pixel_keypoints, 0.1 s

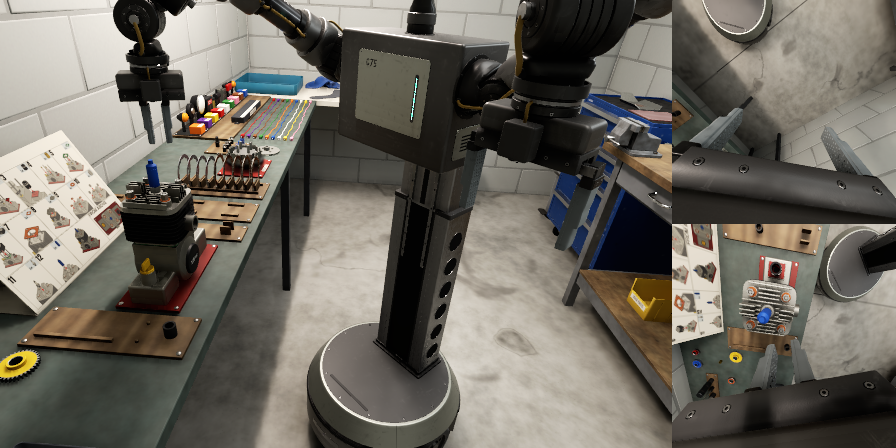R -344 -171 817, -4 87 48, 95 -12 29, 20. L 204 -10 481, -5 87 49, 65 40 -65, 110. Base. Camera 1442, 5 -87 -49

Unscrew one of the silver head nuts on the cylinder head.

R301270508304364517323367497 L704330499 B500500500
